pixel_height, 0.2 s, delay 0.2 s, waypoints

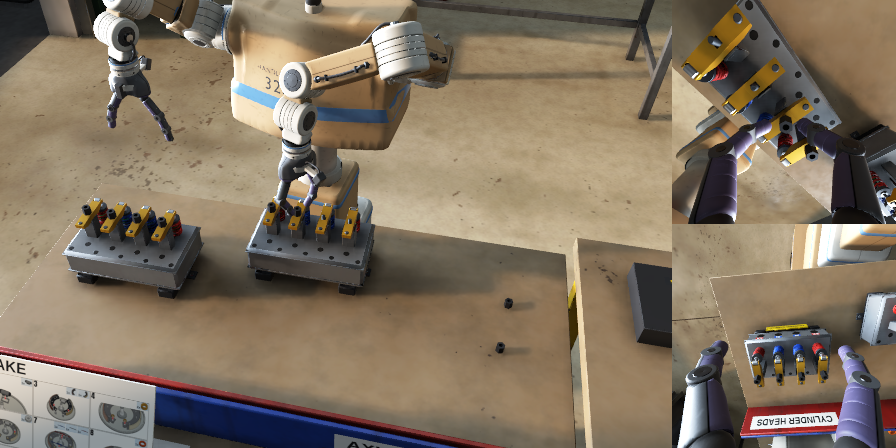R -435 844 1214, 0 100 0, 94 0 -34, 126, tips 0 -74 146, 0 74 147. L -75 953 1079, 0 100 -1, -75 0 -66, 29, tips 0 23 146, 0 -22 147. Base. Camera 1142, 0 68 73, 100 -1 0

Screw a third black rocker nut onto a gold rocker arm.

R139128298500500500500t500500500i500500500 L331205204501479501501t500500500i500500500 B500500500
